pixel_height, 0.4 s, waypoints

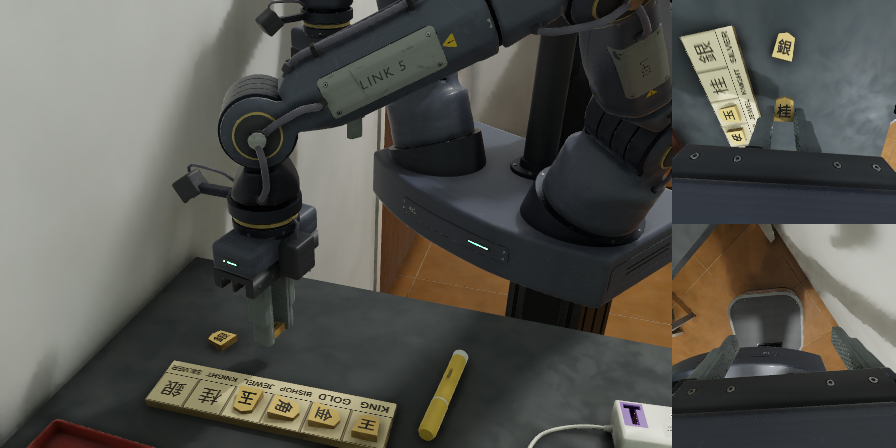R -13 318 896, 0 100 0, -61 0 79, 110. L -68 420 550, 1 100 0, 52 -1 86, 23. Camera 469, 0 48 88, 100 1 0

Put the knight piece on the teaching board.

R327117151 L216371042500471501497
